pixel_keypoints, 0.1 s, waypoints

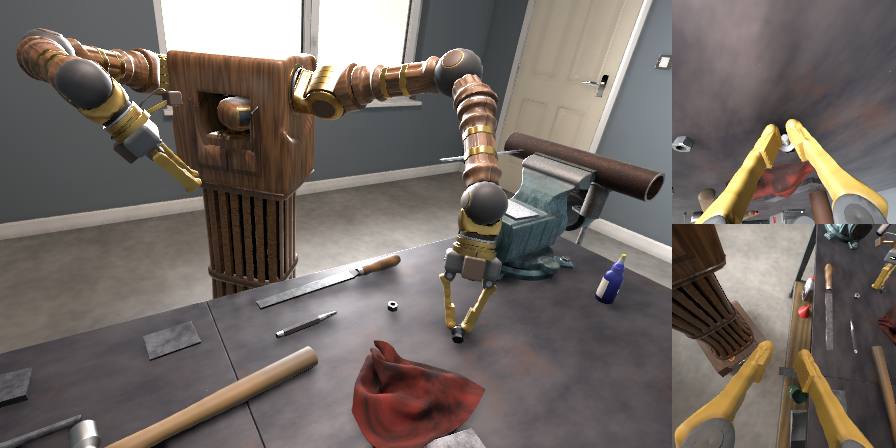R -269 -83 707, 52 61 60, 41 43 -80, 28. L 214 170 671, -16 98 11, 96 18 -22, 8. Camera 457, 6 -89 -45

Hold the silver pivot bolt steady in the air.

R299357500352424500355438501 L636534491630637491616633490
